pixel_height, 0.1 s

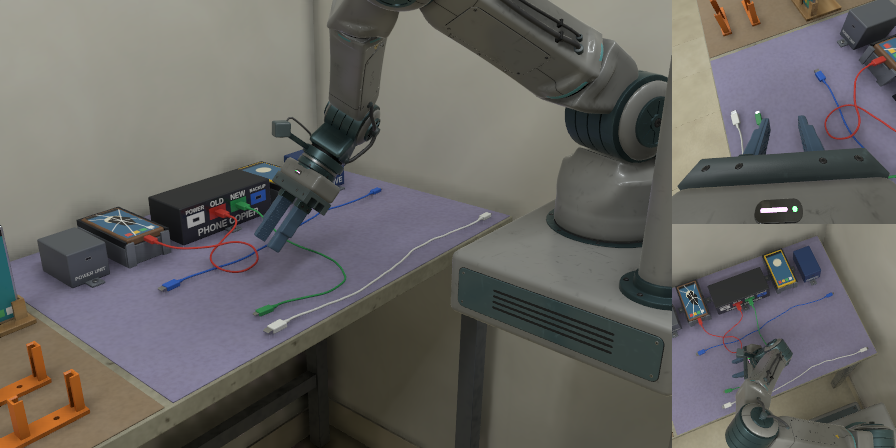R -111 445 1020, -58 75 -32, -48 1 88, 40. Camera 537, -1 38 92, 100 2 0

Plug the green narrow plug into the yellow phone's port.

R270255075500481501500
